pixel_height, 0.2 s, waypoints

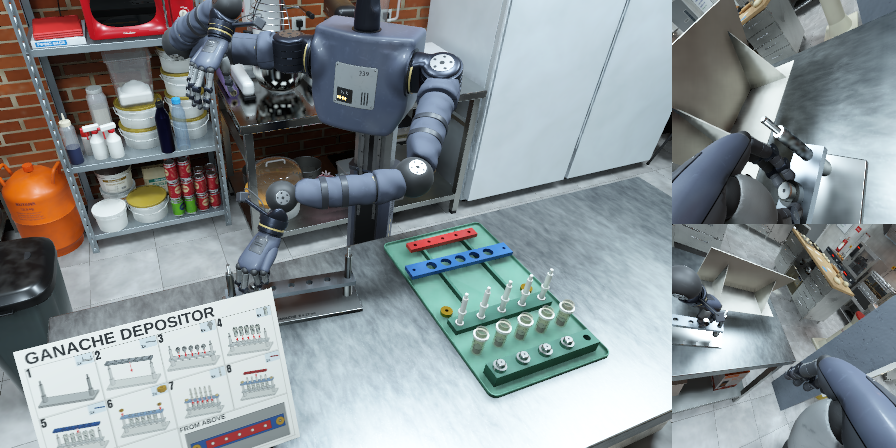R -287 512 1201, 0 100 0, -40 0 -92, 96, tips 15 -12 123, 21 106 124, 4 106 125, -13 107 122, -28 104 102. L -172 820 839, 0 100 0, 51 0 86, 22, tips 16 -27 124, 23 -65 125, 6 -64 125, -10 -43 56, -22 -42 51. Base. Camera 914, 1 60 80, 100 -2 0

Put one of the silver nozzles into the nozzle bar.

R217095402t500500500 L253286090501500500485t501486497i499506499m500507498r500500500l500500500 B500500500
